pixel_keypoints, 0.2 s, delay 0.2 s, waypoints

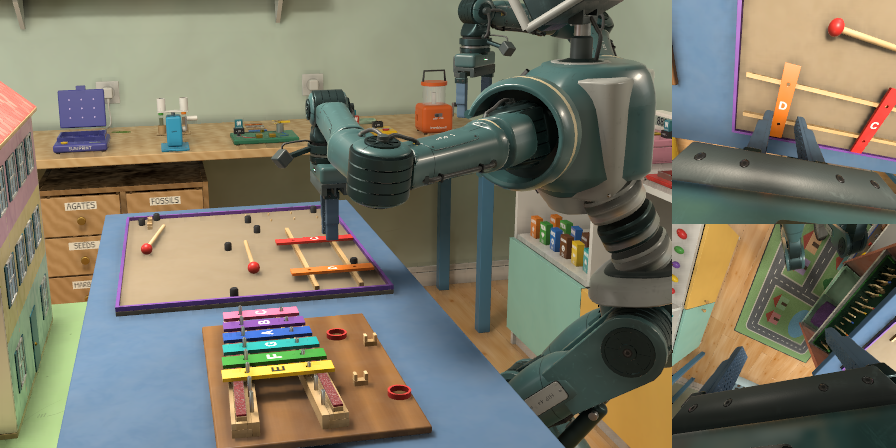R 301 -252 1954, 2 96 26, -55 23 -80, 110. L -11 10 1533, 1 96 27, -19 -26 95, 31. Base. Camera 505, -2 -96 -26

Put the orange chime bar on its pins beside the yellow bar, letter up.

L492420503490514505497528500 B500500500
